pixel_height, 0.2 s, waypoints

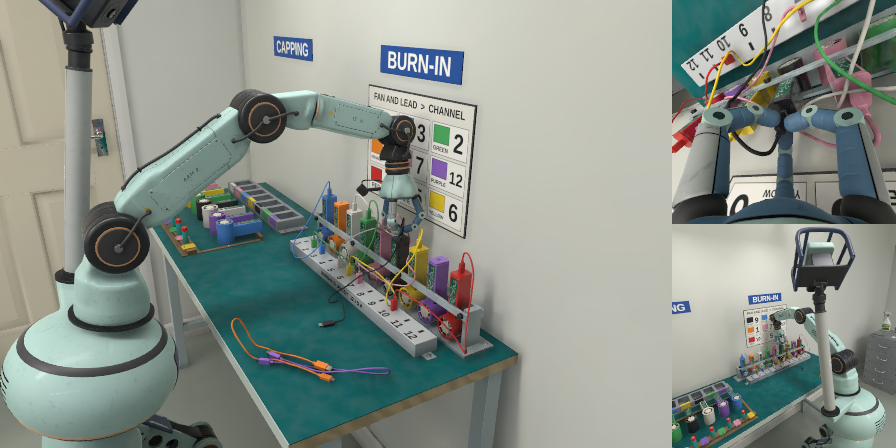R 157 510 1235, 6 98 -17, 44 12 89, 8, tips 0 -13 132, 8 5 127, -11 8 132. Base. Camera 683, 0 37 93, 100 1 0

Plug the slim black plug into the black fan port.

R399233170500503500492t500506496i500500500m507492494 B500500500
